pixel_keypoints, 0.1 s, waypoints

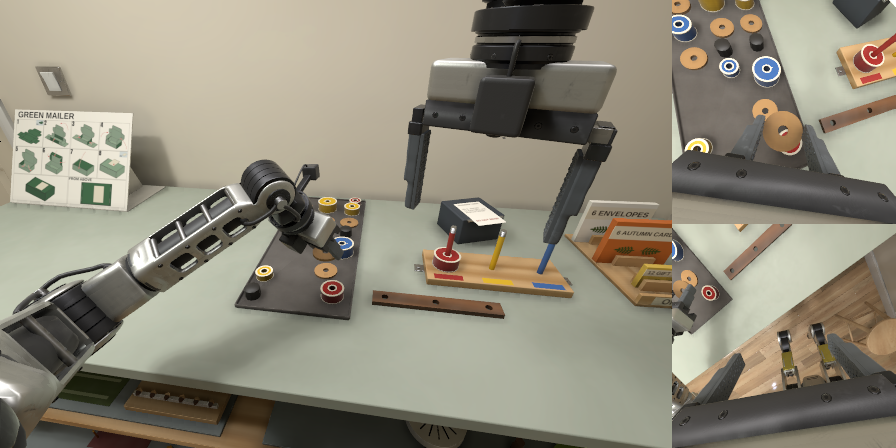R 130 -14 282, 0 86 51, 86 26 -44, 110. L -21 46 597, 35 47 81, 80 31 -52, 50. Base. Head 31 31. Camera 453, 0 -86 -51

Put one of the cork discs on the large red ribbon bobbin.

R678257500 L516443486549502493520488487
